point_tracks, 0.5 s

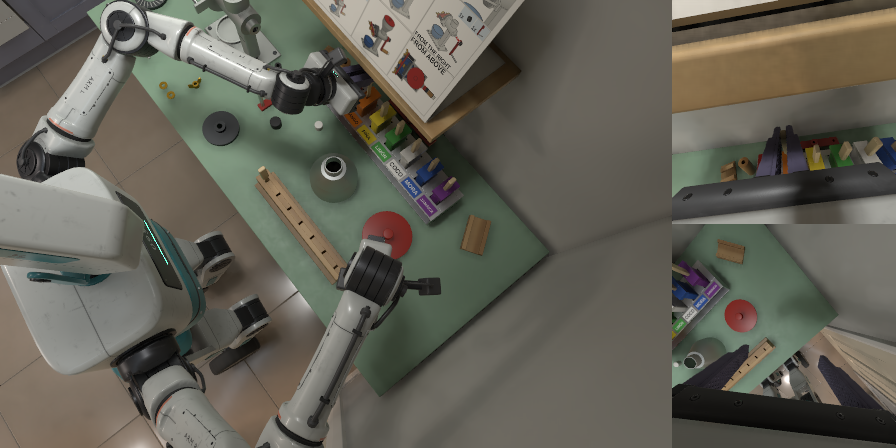R 47 124 797, 0 23 97, -23 95 -22, 128. L 87 -334 965, 65 -37 66, 62 77 -18, 9. Camera 1063, 0 -23 -97
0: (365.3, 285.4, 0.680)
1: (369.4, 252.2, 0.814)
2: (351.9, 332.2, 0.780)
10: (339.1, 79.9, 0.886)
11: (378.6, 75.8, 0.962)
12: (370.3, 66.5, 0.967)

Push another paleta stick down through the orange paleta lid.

0: (365.2, 285.2, 0.680)
1: (369.4, 252.1, 0.814)
2: (351.9, 332.0, 0.781)
10: (339.4, 81.4, 0.892)
11: (377.9, 77.4, 0.970)
12: (370.4, 69.0, 0.975)
